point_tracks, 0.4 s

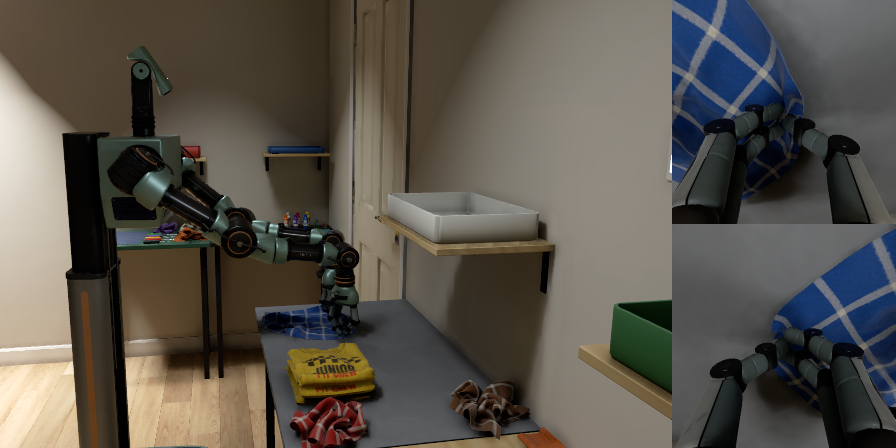R 26 321 1785, 0 97 23, -82 -13 55, 0, tips 0 -3 143, 12 8 145, -12 1 147. L -4 288 1962, 2 99 12, 76 -9 64, 0, tips 0 7 145, 12 -9 145, -12 -5 147. Base. Camera 1413, 1 -98 -18
0: (343.9, 292.2, 1.757)
1: (346.4, 330.9, 1.779)
2: (340.9, 329.4, 1.790)
3: (0.000, -0.003, 0.143)
4: (0.012, 0.008, 0.145)
5: (-0.012, 0.001, 0.147)
10: (333.3, 274.7, 1.947)
11: (336.2, 309.9, 1.968)
12: (331.5, 311.1, 1.956)
13: (0.000, 0.007, 0.145)
14: (0.012, -0.009, 0.145)
15: (-0.012, -0.005, 0.147)
base: (0.000, 0.000, 0.000)

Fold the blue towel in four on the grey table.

0: (344.1, 285.8, 1.753)
1: (346.3, 324.7, 1.775)
2: (340.6, 323.2, 1.786)
3: (0.000, 0.017, 0.131)
4: (0.012, -0.006, 0.138)
5: (-0.012, -0.020, 0.135)
10: (333.3, 269.0, 1.945)
11: (335.8, 304.3, 1.966)
12: (331.1, 305.4, 1.953)
13: (0.000, -0.017, 0.131)
14: (0.012, 0.006, 0.138)
15: (-0.012, 0.018, 0.135)
